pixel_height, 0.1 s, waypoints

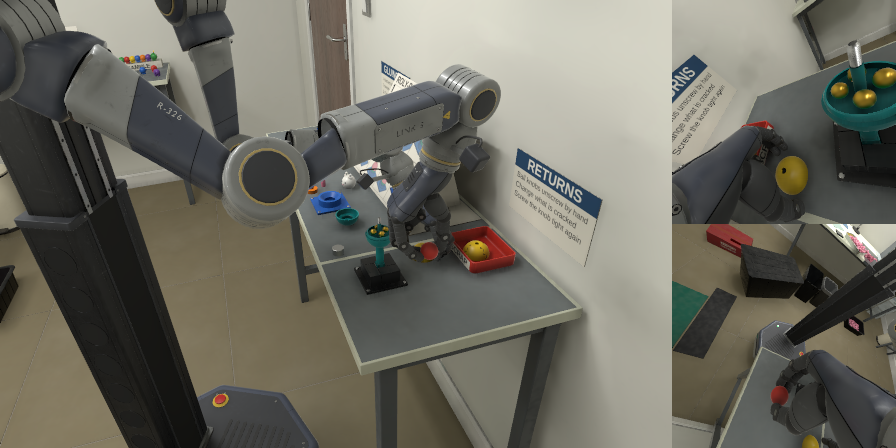R 117 425 602, 31 95 2, -95 31 -5, 20, tips 15 29 124, 23 65 125, 7 63 125, -10 43 56, -22 42 51. L 150 590 841, -1 100 0, -74 0 67, 71, tips 15 -4 124, 24 -90 125, 7 -90 125, -10 -40 66, -22 -39 60. Base. Camera 613, -3 53 85, 100 7 0

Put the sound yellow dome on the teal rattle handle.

R427247187500498500485t502515496i499491497m500495498r500500500l500500500 L421249014500500500501t500499500i500500500m500501500r500500500l501500500 B500500500
